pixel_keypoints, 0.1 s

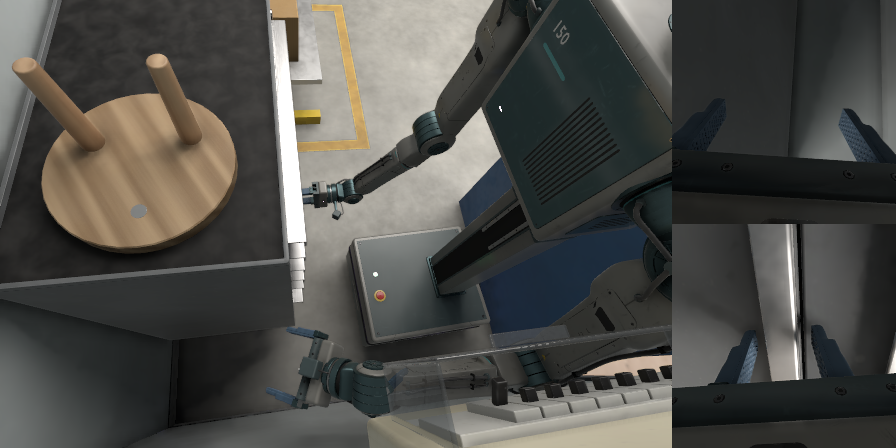R -151 -89 1181, -99 11 -7, 2 -38 -92, 51. L -108 281 708, -83 0 56, -28 87 -41, 110. Camera 1251, 10 -39 -91

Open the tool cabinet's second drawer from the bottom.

R490454500455463485454457516 L494723500436752500457655500
